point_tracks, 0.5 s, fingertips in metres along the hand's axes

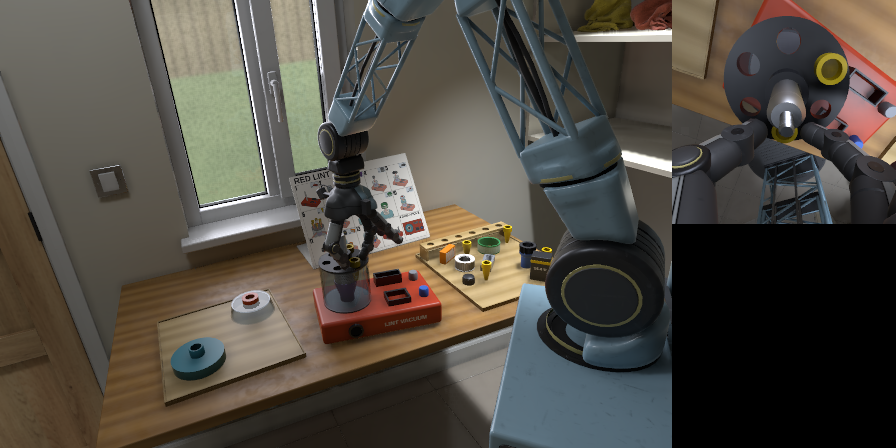R 41 74 1071, 10 91 40, 77 -32 56, 32, tips 0 -29 176, 30 121 160, 0 27 178, -30 119 162. Base. Camera 699, -10 -91 -40
0: (348.4, 207.0, 1.023)
1: (344.3, 258.8, 1.057)
2: (361.0, 250.7, 1.086)
3 thumb: (0.000, -0.029, 0.176)
4 index: (0.030, 0.121, 0.160)
5 middle: (0.000, 0.027, 0.178)
6 ring: (-0.030, 0.119, 0.162)
base: (0.000, 0.000, 0.000)

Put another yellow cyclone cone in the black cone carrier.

0: (353.1, 194.1, 1.017)
1: (347.6, 247.4, 1.048)
2: (366.8, 238.1, 1.082)
3 thumb: (0.000, -0.033, 0.176)
4 index: (0.030, 0.124, 0.157)
5 middle: (0.000, 0.030, 0.177)
6 ring: (-0.030, 0.125, 0.157)
